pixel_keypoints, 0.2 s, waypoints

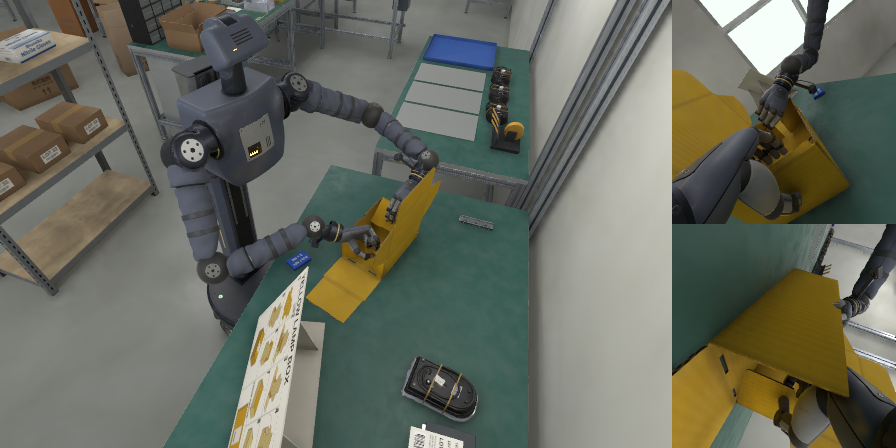R 130 99 1191, 68 72 -15, 67 -53 52, 0, tips 17 36 106, 19 51 109, 7 45 62, -10 43 56, -22 42 51. L 202 -29 1322, -23 84 49, 55 -30 78, 57, tips 15 -13 124, 21 -84 125, 4 -86 125, -12 -82 122, -28 -85 109. Base. Camera 1797, 2 -69 -72

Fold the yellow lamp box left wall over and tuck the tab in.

R515506504538550502543543506t503519489i504483486m500500500r500499500l500500500 L565447498560485500552496513t501494500i500501500m500502500r500502500l500502500 B500500500
